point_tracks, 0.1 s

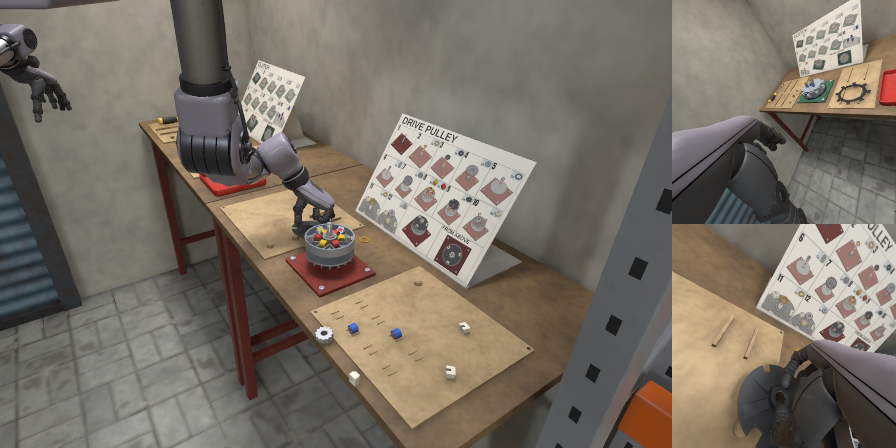R -56 11 1092, -13 90 41, 96 1 28, 12, tips 14 26 109, 22 62 110, 5 44 64, -12 42 57, -28 40 52. L -777 -307 1190, 0 87 50, -6 50 -86, 96, tips 15 12 123, 26 -105 124, 5 -106 125, -16 -106 122, -40 -102 103. Base. Camera 594, 0 -87 -50
0: (318.1, 182.6, 1.043)
1: (306.5, 227.5, 1.088)
2: (318.9, 227.6, 1.097)
3: (0.014, 0.026, 0.109)
4: (0.022, 0.062, 0.110)
5: (0.005, 0.044, 0.064)
6: (-0.012, 0.042, 0.057)
7: (-0.028, 0.040, 0.052)
10: (36.1, 64.9, 1.130)
11: (37.2, 117.0, 1.140)
12: (63.8, 105.2, 1.240)
13: (0.015, 0.012, 0.123)
14: (0.026, -0.105, 0.124)
15: (0.005, -0.106, 0.125)
16: (-0.016, -0.106, 0.122)
17: (-0.040, -0.102, 0.103)
base: (0.000, 0.000, 0.000)

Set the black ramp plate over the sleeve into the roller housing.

0: (318.1, 181.7, 1.043)
1: (308.9, 226.6, 1.089)
2: (316.6, 226.7, 1.095)
3: (0.018, 0.040, 0.103)
4: (0.021, 0.049, 0.103)
6: (-0.012, 0.043, 0.057)
7: (-0.027, 0.040, 0.052)
10: (36.2, 65.0, 1.130)
11: (37.3, 117.0, 1.140)
12: (63.9, 105.3, 1.241)
